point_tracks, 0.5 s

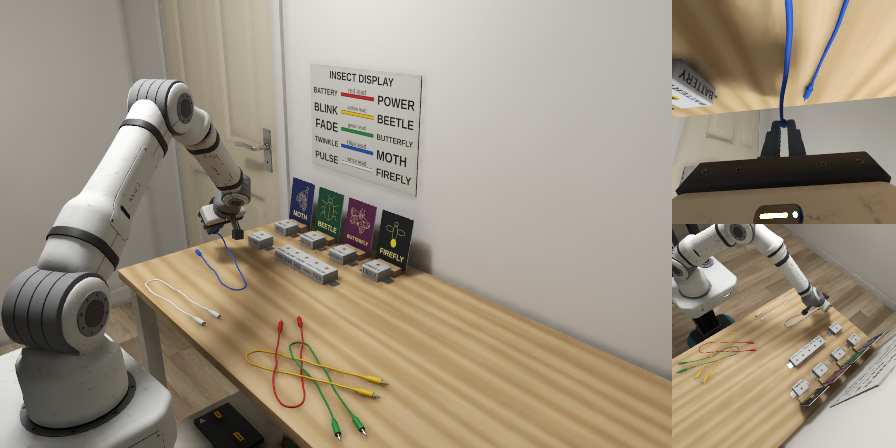R -342 14 1505, -43 44 79, -78 25 -57, 9. Base. Camera 1465, -1 -93 -37
0: (223.8, 208.1, 1.411)
1: (216.9, 226.6, 1.514)
2: (207.2, 229.3, 1.497)
base: (0.000, 0.000, 0.000)

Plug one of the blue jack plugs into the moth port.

0: (227.9, 183.0, 1.435)
1: (221.4, 217.0, 1.509)
2: (216.1, 219.3, 1.494)
